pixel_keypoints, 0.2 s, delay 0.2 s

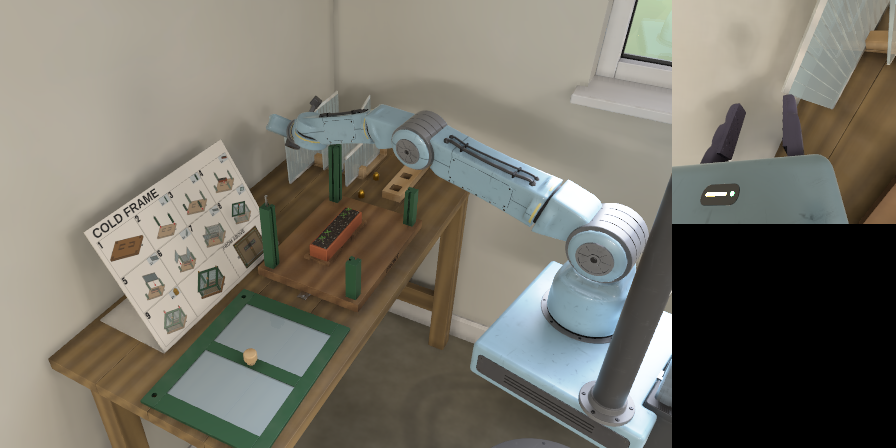R -129 -245 1711, -38 -11 92, 87 30 40, 46. Base. Camera 1018, -1 -80 -60

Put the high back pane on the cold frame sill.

R468364517443359517465372516 B500500500
